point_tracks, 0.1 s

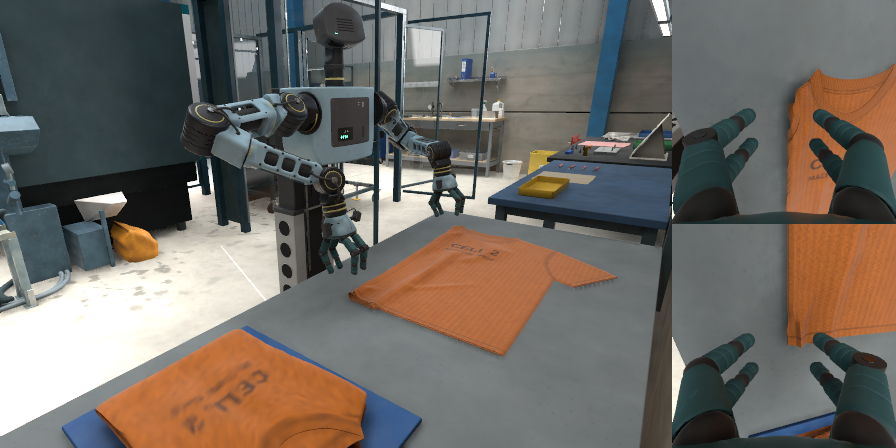R 26 107 1003, 20 97 15, 74 -5 -67, 60, tips 18 -38 131, 19 38 131, -19 38 131, -19 -38 131. L 411 -46 1447, 20 97 16, 75 -5 -66, 59, tips 18 38 131, 19 -37 131, -19 -38 131, -19 38 131. Base. Camera 486, -2 -95 -31
0: (335.9, 219.5, 0.984)
1: (333.6, 265.1, 1.029)
2: (357.7, 265.9, 0.976)
3: (0.018, -0.038, 0.131)
4: (0.019, 0.038, 0.131)
5: (-0.019, 0.038, 0.131)
6: (-0.019, -0.038, 0.131)
10: (442.5, 178.0, 1.428)
11: (458.0, 209.7, 1.421)
12: (437.8, 211.1, 1.473)
13: (0.018, 0.038, 0.131)
14: (0.019, -0.037, 0.131)
15: (-0.019, -0.038, 0.131)
16: (-0.019, 0.038, 0.131)
base: (0.000, 0.000, 0.000)

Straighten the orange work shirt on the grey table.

0: (338.4, 216.6, 0.978)
1: (334.2, 261.9, 1.027)
2: (358.8, 263.9, 0.974)
10: (444.7, 175.7, 1.421)
11: (458.9, 208.1, 1.417)
12: (438.3, 208.7, 1.469)
